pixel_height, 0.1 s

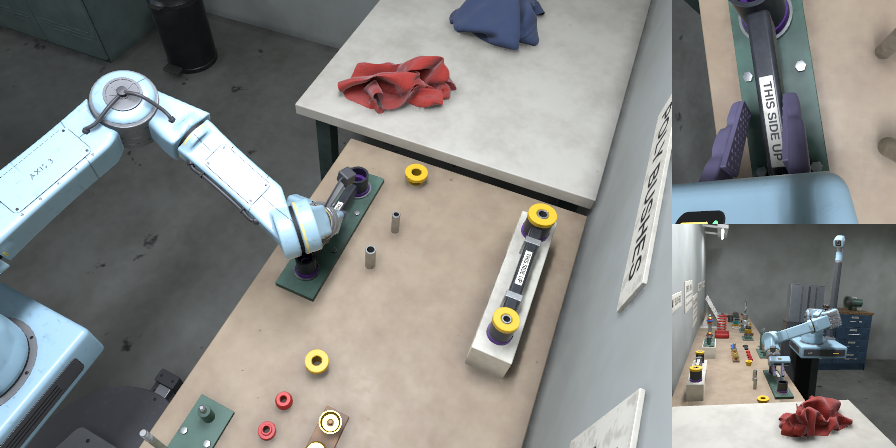R -23 791 606, 33 68 66, 89 1 -46, 31. Camera 843, -3 80 59, 100 4 0

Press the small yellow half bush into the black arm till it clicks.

R338212056
